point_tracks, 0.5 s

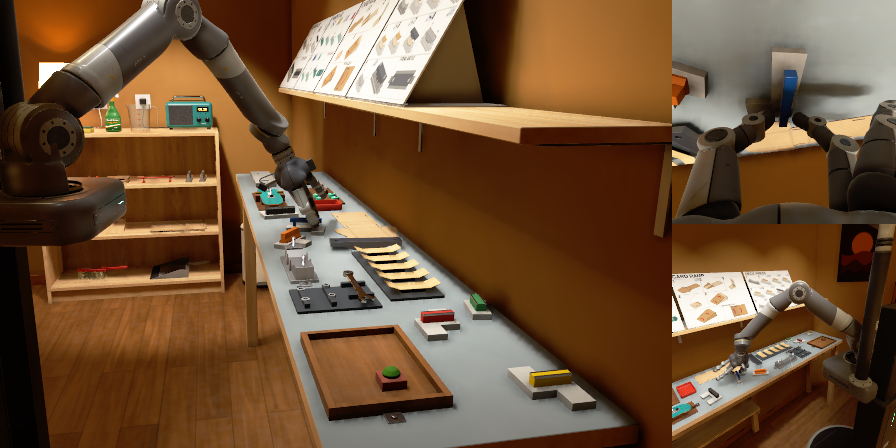R -61 -22 1685, 42 85 31, 0 -34 94, 23, tips 0 -25 175, 30 121 160, 0 22 178, -30 125 157. Base. Camera 419, 1 -97 -24
0: (294.0, 177.3, 1.648)
1: (312.7, 217.8, 1.665)
2: (313.3, 212.7, 1.705)
3: (0.000, -0.025, 0.175)
4: (0.030, 0.121, 0.160)
5: (0.000, 0.022, 0.178)
6: (-0.030, 0.125, 0.157)
base: (0.000, 0.000, 0.000)

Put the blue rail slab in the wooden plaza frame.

0: (294.7, 178.2, 1.649)
1: (313.5, 217.7, 1.673)
2: (313.9, 214.4, 1.699)
3: (0.000, -0.018, 0.175)
4: (0.030, 0.125, 0.156)
5: (0.000, 0.012, 0.178)
